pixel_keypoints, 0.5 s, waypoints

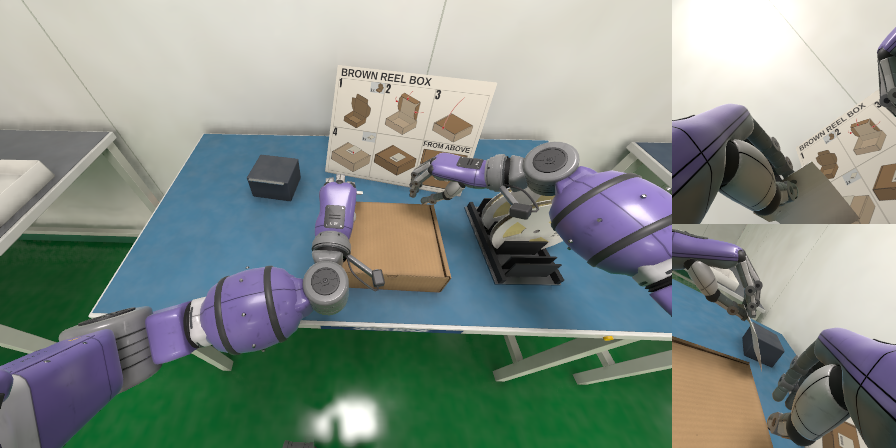R 186 -63 571, -35 41 84, -78 -62 -2, 12, tips 15 33 124, 21 61 126, 4 61 125, -12 61 121. L 21 -66 542, 8 -36 93, -4 93 36, 0, tips 15 -40 123, 21 -51 125, 4 -52 125, -12 -47 121. Base. Camera 555, 0 -63 -78

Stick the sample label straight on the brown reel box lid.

R623407500587462500579451500t500500500i500500500m500500500r500500500 L577524418562492436562477435t502492497i500505498m500504498r500500500
